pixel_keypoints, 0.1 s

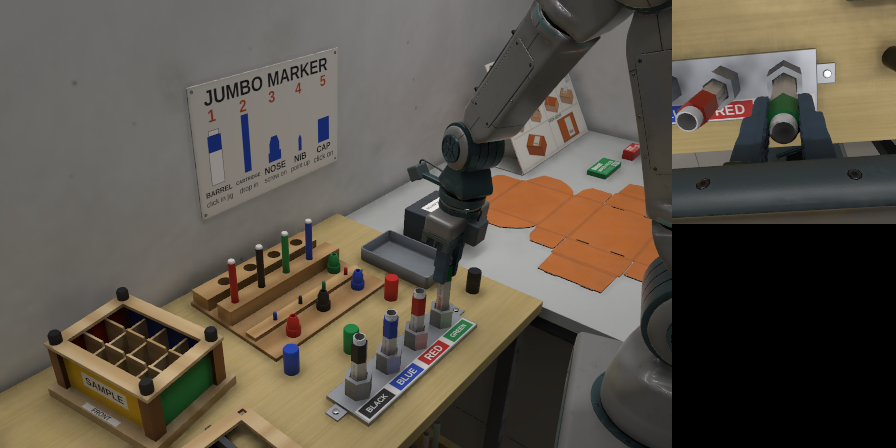R 176 76 985, -8 84 54, 67 -36 65, 20. Camera 652, 0 -87 -49

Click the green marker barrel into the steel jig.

R620491511603588517609580503
